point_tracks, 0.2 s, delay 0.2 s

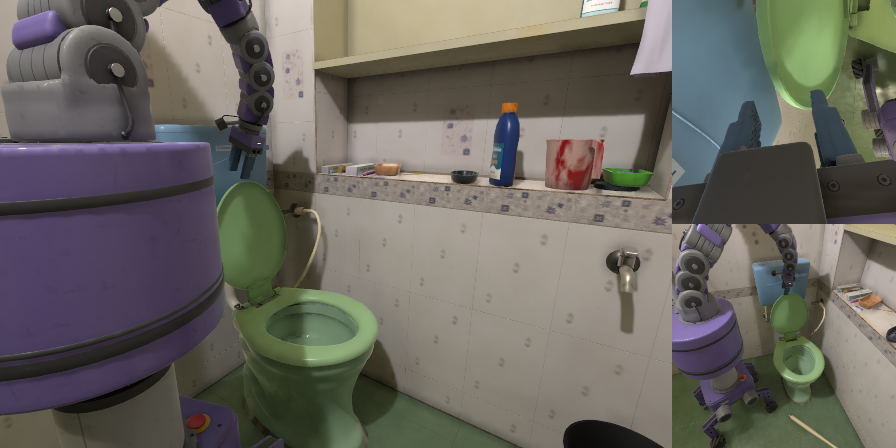R -292 -160 997, -34 86 39, 76 50 -43, 47. Base. Camera 930, 0 -97 -26
0: (247.7, 131.5, 0.950)
1: (231.3, 165.2, 1.011)
2: (245.4, 174.7, 0.982)
base: (0.000, 0.000, 0.000)

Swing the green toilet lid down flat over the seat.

0: (246.7, 131.2, 0.952)
1: (230.1, 164.5, 1.013)
2: (244.1, 174.3, 0.985)
